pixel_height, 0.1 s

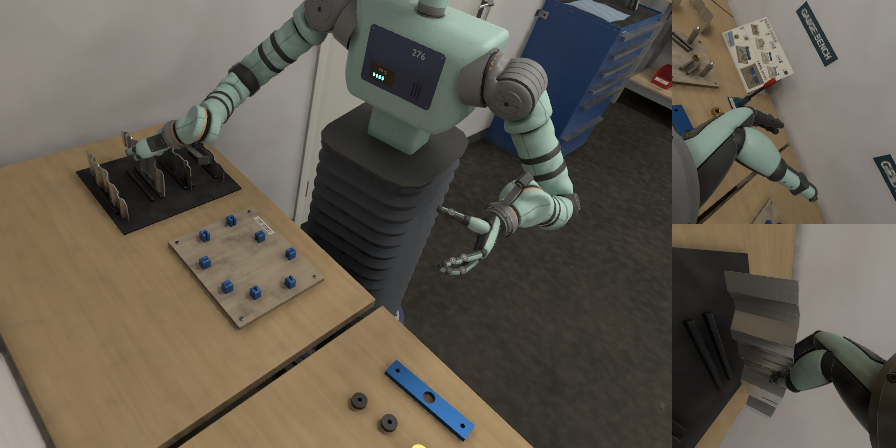R -356 744 965, -51 65 57, -74 0 -67, 0, tips 14 33 105, 19 43 104, 4 43 103. L 272 531 571, -99 -8 -7, -3 -39 92, 81, tips 13 10 103, 18 -89 104, 3 -89 105. Base. Camera 854, 11 68 73, 99 -17 0

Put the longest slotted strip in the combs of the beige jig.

R138144133500500500500t501515494i498491496m500494496 L443236323 B500500500
